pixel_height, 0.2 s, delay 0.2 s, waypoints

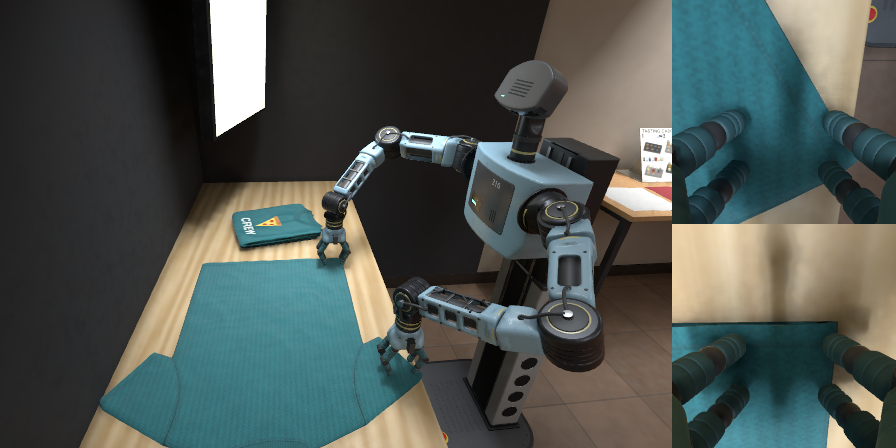R 16 754 1112, 0 100 0, 99 0 12, 46, tips 19 -31 131, 19 31 131, -19 31 131, -19 -31 131. L 189 754 649, 0 100 0, 99 0 12, 46, tips 19 31 131, 19 -31 131, -19 -31 131, -19 31 131. Base. Camera 778, 2 48 88, 100 -4 0

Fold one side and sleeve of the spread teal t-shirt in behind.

R332258021500500500500t500500500i500500500m500499500r500500500 L399364021500499499499t500501500i500500500m500500500r500500500 B500500500
